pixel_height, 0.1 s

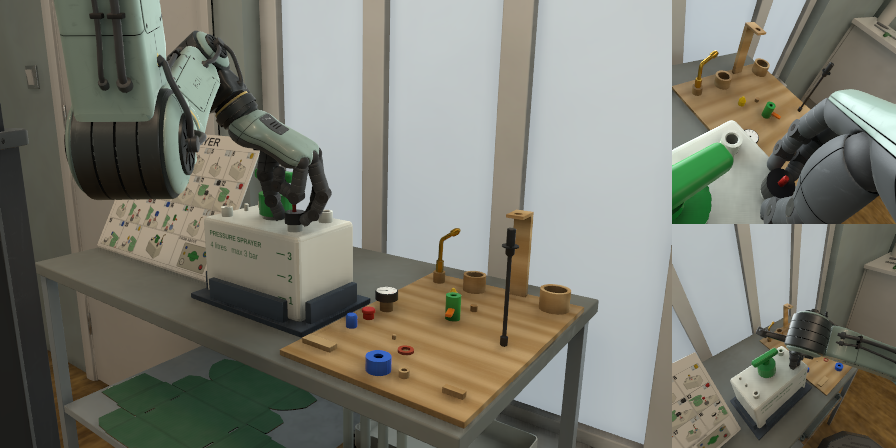R -65 202 892, 5 99 16, 95 1 -31, 28, tips 19 29 149, 32 75 151, 8 77 150, -13 51 67. Base. Camera 385, 0 24 97, 100 1 0

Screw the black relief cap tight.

R295210182500479500509t500496500i499507499m500507500r500498504 B500500500
